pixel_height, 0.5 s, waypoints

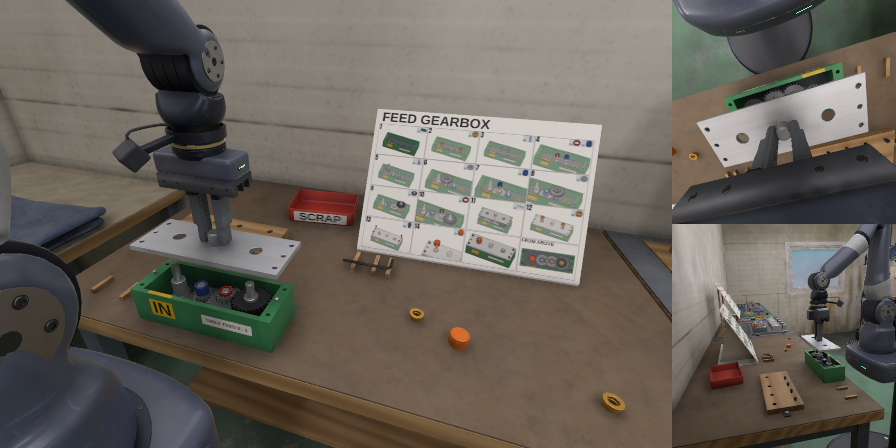R -166 248 418, 0 100 1, -96 0 28, 19. Base. Camera 394, 1 48 88, 100 -2 0

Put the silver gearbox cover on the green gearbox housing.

R210238136500500501481 B500500500
